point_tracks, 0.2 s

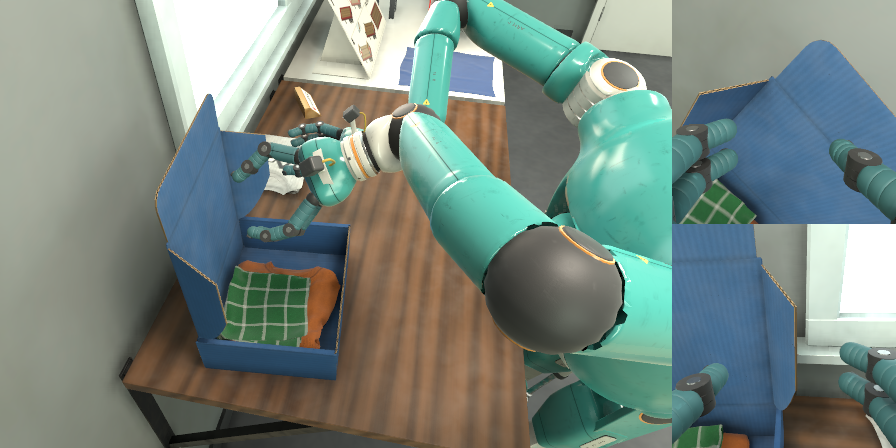R -76 -131 918, -98 6 17, 7 -72 69, 77, tips 0 -48 145, 12 47 147, -12 47 147. L -114 -30 675, -90 35 26, -33 -94 10, 64, tips 0 41 145, 12 -40 147, -12 -40 147. Base. Camera 825, 1 -69 -72
0: (358.0, 146.6, 0.898)
1: (290.1, 169.3, 0.885)
2: (296.9, 136.2, 0.951)
3: (0.000, -0.048, 0.145)
4: (0.012, 0.047, 0.147)
5: (-0.012, 0.047, 0.147)
10: (330.2, 167.9, 0.644)
11: (241.2, 172.7, 0.680)
12: (260.8, 230.2, 0.671)
13: (0.000, 0.041, 0.145)
14: (0.012, -0.040, 0.147)
15: (-0.012, -0.040, 0.147)
base: (0.000, 0.000, 0.000)

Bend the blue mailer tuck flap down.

0: (358.1, 146.5, 0.898)
1: (290.1, 169.3, 0.884)
2: (296.9, 136.1, 0.952)
10: (327.1, 152.0, 0.641)
11: (237.6, 160.5, 0.676)
12: (261.8, 217.5, 0.675)
13: (0.000, 0.042, 0.145)
15: (-0.012, -0.040, 0.146)
